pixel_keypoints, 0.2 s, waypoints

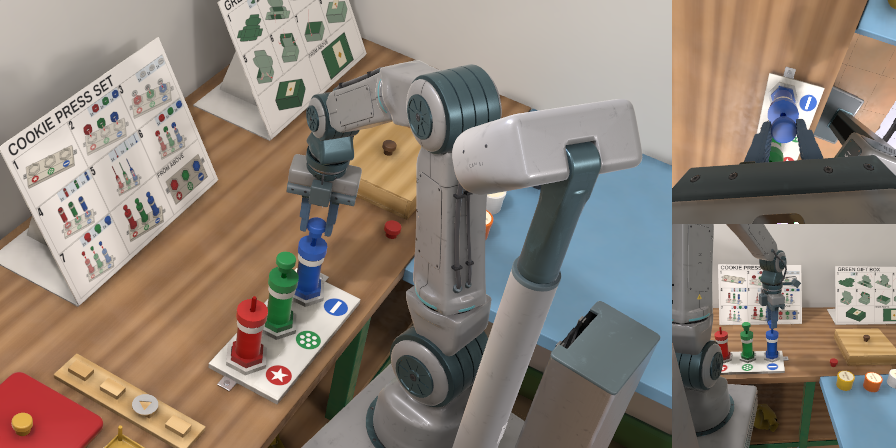R -32 2 1828, -13 75 65, 98 21 -4, 30. Base. Camera 1367, 13 -75 -65

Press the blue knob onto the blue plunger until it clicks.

R489419501468499501491507502 B500500500
